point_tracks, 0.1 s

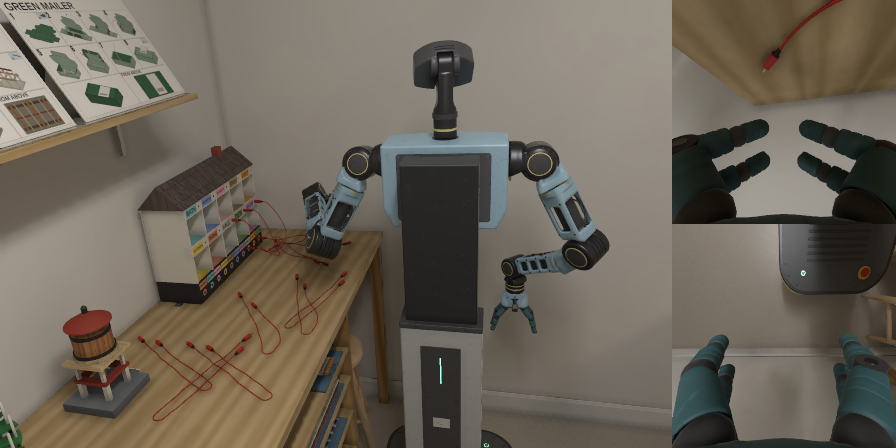R 595 340 1809, 8 93 36, -96 -2 28, 112, tips 19 -66 131, 19 66 131, -19 66 131, -19 -66 131. L 21 -22 2070, 44 38 81, -84 -13 52, 25, tips 19 21 109, 19 -21 109, -19 -21 109, -19 21 109. Base. Camera 1681, -8 -93 -36
0: (513.5, 292.8, 1.766)
1: (533.1, 325.7, 1.791)
2: (491.8, 322.8, 1.827)
3: (0.019, -0.066, 0.131)
4: (0.019, 0.066, 0.131)
5: (-0.019, 0.066, 0.131)
6: (-0.019, -0.066, 0.131)
10: (326.3, 204.7, 1.972)
11: (335.5, 216.6, 2.081)
12: (345.5, 218.1, 2.058)
13: (0.019, 0.021, 0.109)
14: (0.019, -0.021, 0.109)
15: (-0.019, -0.021, 0.109)
16: (-0.019, 0.021, 0.109)
base: (0.000, 0.000, 0.000)

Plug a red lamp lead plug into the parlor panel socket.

0: (513.5, 292.8, 1.766)
1: (533.1, 325.7, 1.791)
2: (491.9, 322.9, 1.827)
10: (327.6, 211.4, 1.992)
11: (340.1, 223.4, 2.095)
12: (348.7, 225.5, 2.068)
13: (0.019, 0.020, 0.109)
14: (0.019, -0.020, 0.109)
16: (-0.019, 0.020, 0.109)
